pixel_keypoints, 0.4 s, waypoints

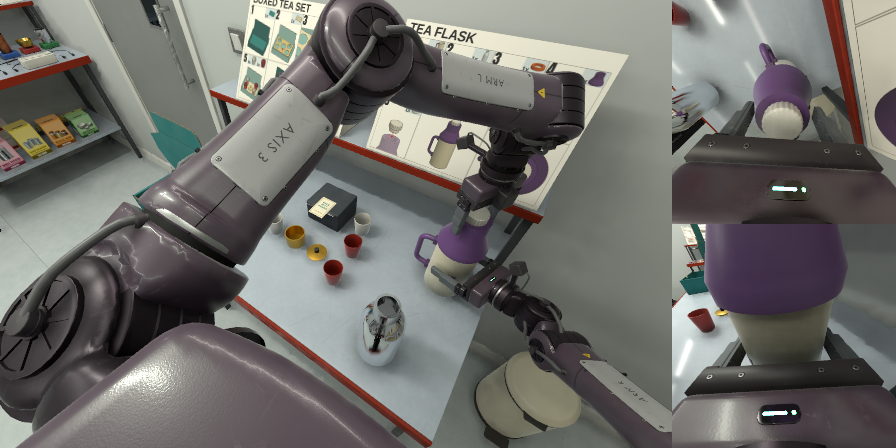R 289 92 730, -56 -46 69, 82 -43 38, 99. L 292 -6 617, 1 67 75, 91 -31 27, 84. Base. Head 41 48. Camera 699, 0 -67 -75

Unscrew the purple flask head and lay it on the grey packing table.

R658598502598571505628539499 L659428499662506451611483546 B500500500
